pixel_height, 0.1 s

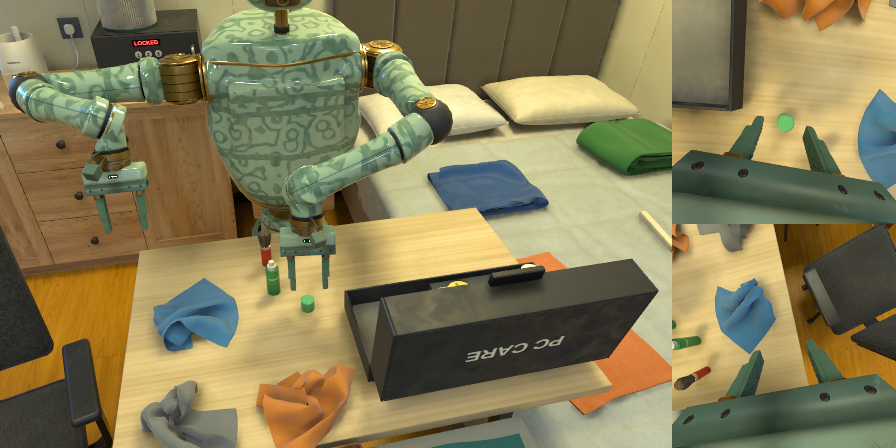R -422 616 834, 5 96 -26, -98 0 -21, 60. L -55 739 794, 2 97 -26, -100 0 -8, 55. Base. Camera 811, 0 59 81, 100 0 0

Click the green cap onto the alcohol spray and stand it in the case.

R125223195500500500500 L306289052500500500500 B500500500
